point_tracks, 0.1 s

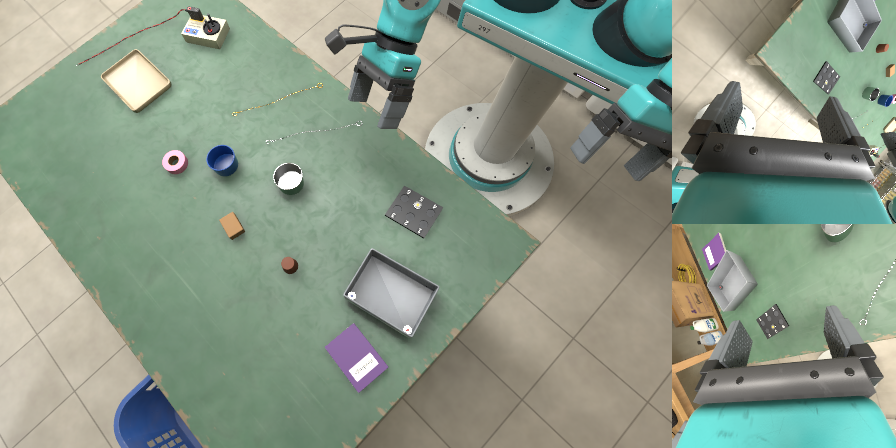R 66 -204 687, -26 76 60, -47 -64 61, 91. L 425 -100 608, -30 65 69, -95 -23 -20, 94. Camera 805, -8 -31 -95
0: (396.8, 34.8, 0.615)
1: (390.1, 121.7, 0.653)
2: (356.8, 92.5, 0.720)
10: (680.2, 89.2, 0.525)
11: (579.0, 148.2, 0.596)
12: (638.8, 167.8, 0.619)

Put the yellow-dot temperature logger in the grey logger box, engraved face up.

0: (417.6, 60.1, 0.624)
1: (407.1, 141.1, 0.673)
2: (374.5, 114.3, 0.722)
